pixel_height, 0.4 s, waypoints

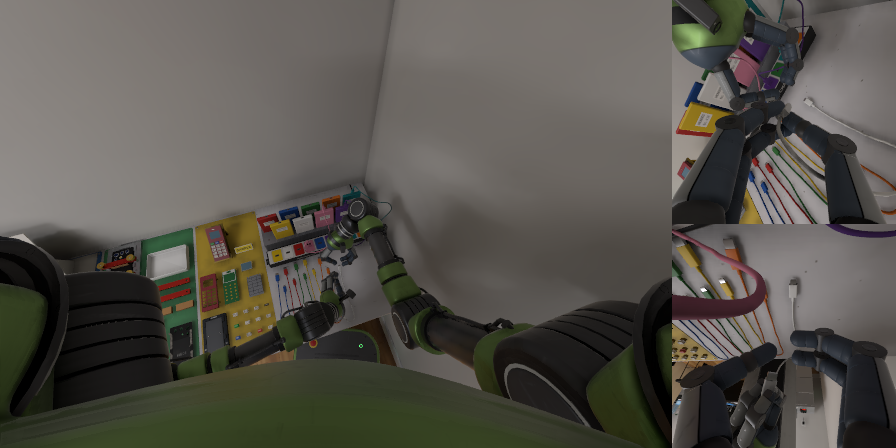R 11 856 293, -3 92 -39, 97 11 20, 13, tips 0 -16 130, 12 15 131, -12 15 131. L -4 822 228, 6 54 84, 59 66 -47, 0, tips 0 6 143, 12 -7 147, -12 4 141. Base. Head 3 62. Camera 953, 0 88 47, 100 0 0

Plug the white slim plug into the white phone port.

R338263036546470502499t500500500i500500500m500500499 L334278131t500472482i500537474m500517489 E500500
